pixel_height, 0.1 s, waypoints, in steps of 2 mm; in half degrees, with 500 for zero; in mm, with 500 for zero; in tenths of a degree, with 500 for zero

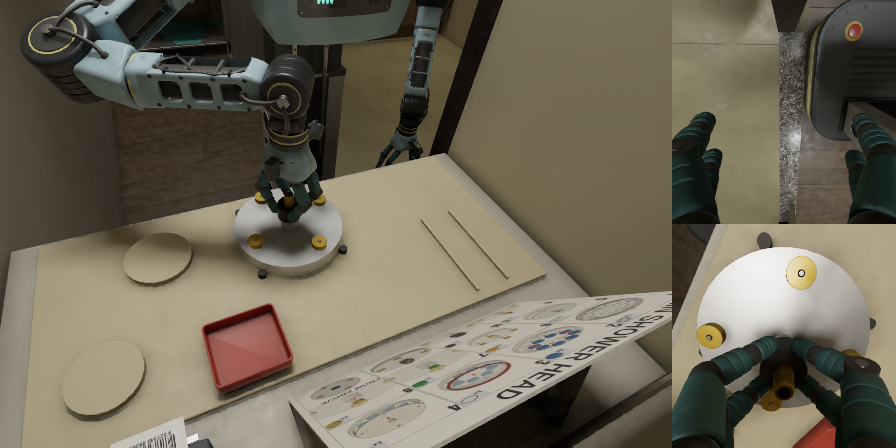R -44 472 484, 0 100 0, 86 0 -51, 9, tips 20 -12 128, 19 13 130, -19 18 130, -19 -18 131. L 274 781 1021, 0 100 0, -91 0 -41, 112, tips 19 66 131, 19 -66 131, -19 -66 131, -19 66 131. Base. Camera 1358, 6 73 68, 100 -8 0

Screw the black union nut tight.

R288204444500509500491t498508497i500483491m500479491r500521491 L397164289500500500500 B500500500
